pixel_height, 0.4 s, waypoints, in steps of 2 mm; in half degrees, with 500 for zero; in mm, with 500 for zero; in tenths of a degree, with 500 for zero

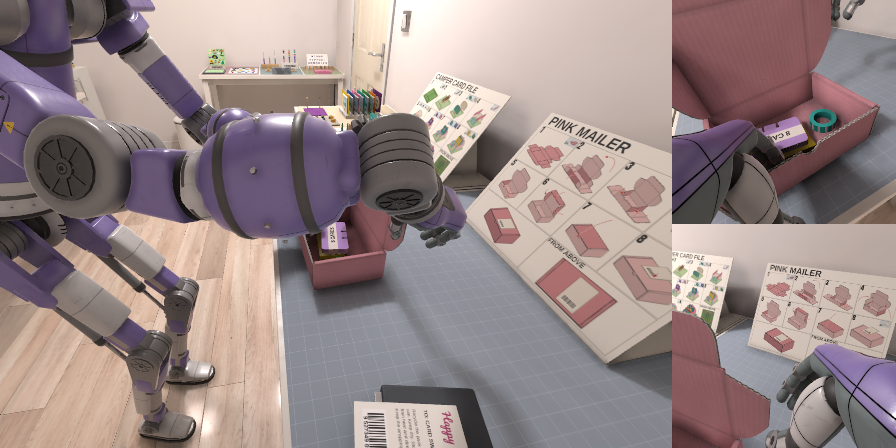R 125 277 394, -14 88 45, 95 0 30, 32, tips 15 23 124, 21 70 125, 4 70 125, -13 71 122. L -82 400 557, -10 93 -35, -99 -13 -8, 53, tips 15 -13 124, 21 -80 125, 4 -81 125, -12 -82 122. Base. Camera 1214, 2 56 83, 100 -3 0

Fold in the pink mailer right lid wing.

R397215468500500500501t500500500i500500500m500500500r500500500 L294237397500499499501t500499500i500500500r500500500 B499500500
